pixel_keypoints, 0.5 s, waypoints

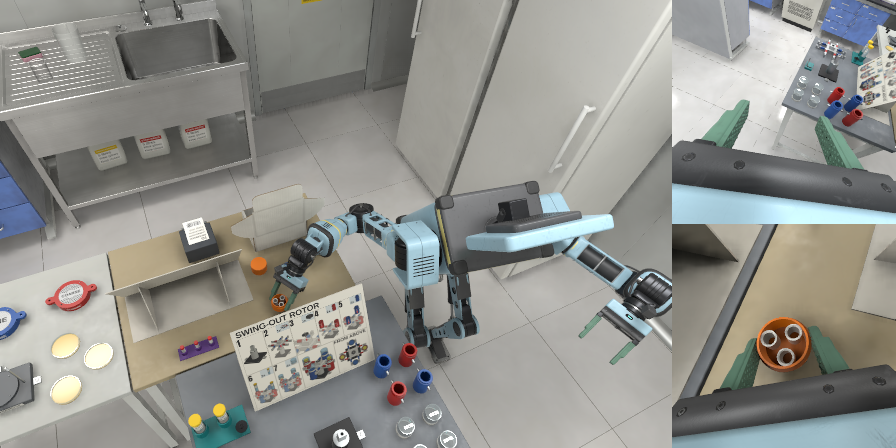R -199 276 1622, -42 88 22, -82 -48 33, 59. L 690 323 1202, -70 72 1, -63 -62 47, 81. Base. Camera 1483, 5 -62 -78

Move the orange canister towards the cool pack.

R457575509451625510437611507 L791633500 B500500500
